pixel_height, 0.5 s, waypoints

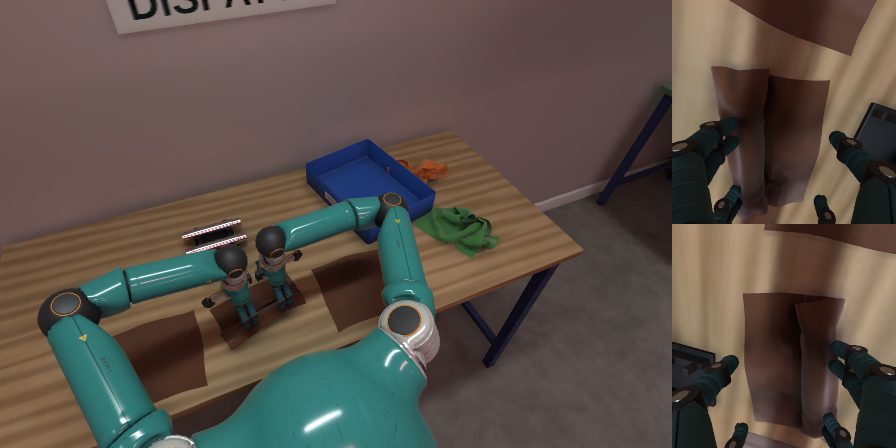R -161 928 643, -10 98 14, 60 17 -78, 100, tips 0 -59 145, 12 58 147, -12 58 147. L -244 925 584, -11 98 14, -60 -18 78, 100, tips 0 59 145, 12 -58 146, -12 -58 146. Base. Camera 977, 1 72 69, 100 -1 0

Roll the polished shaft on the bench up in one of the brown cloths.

R271286052501500501501t500500500m500500500 L237304055501500501499t500500501i500500500m500501501
